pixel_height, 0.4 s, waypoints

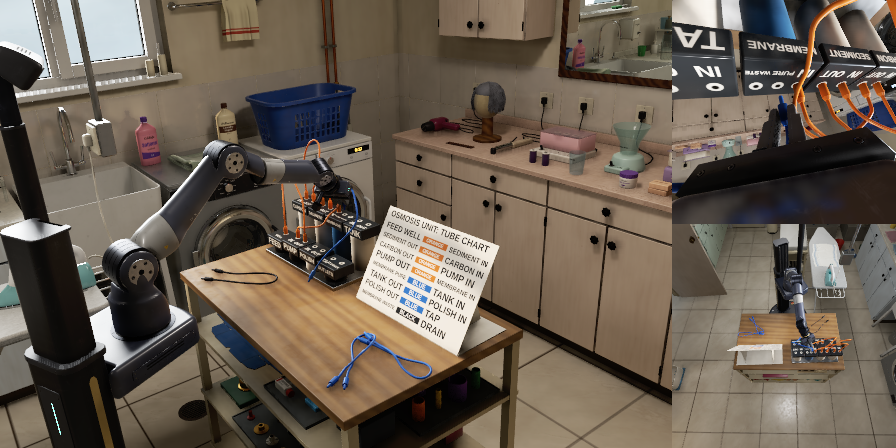R -21 714 1965, 29 68 67, -92 0 40, 13. Base. Camera 935, -2 37 93, 100 6 0

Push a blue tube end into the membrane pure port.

R342202214500500499487 B500500500
